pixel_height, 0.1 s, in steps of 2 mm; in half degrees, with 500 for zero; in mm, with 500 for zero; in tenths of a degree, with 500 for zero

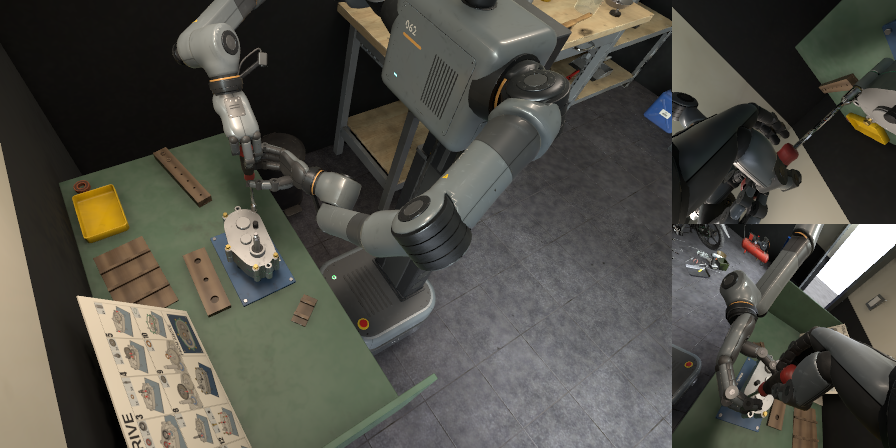R -124 656 632, 0 100 1, 40 1 -92, 21, tips 17 27 123, 25 62 124, 6 68 124, -14 42 57. L -123 722 632, -99 1 -17, 17 -14 -98, 52, tips 17 -12 123, 27 -81 125, 6 -81 124, -16 -81 121. Base. Camera 1807, 8 82 57, 99 -10 0

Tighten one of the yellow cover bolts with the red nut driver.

R248152575500543500485t504533487i499487495m500482492r500500500 L251172542500500500501t500500500i500500500r500500500 B500500500
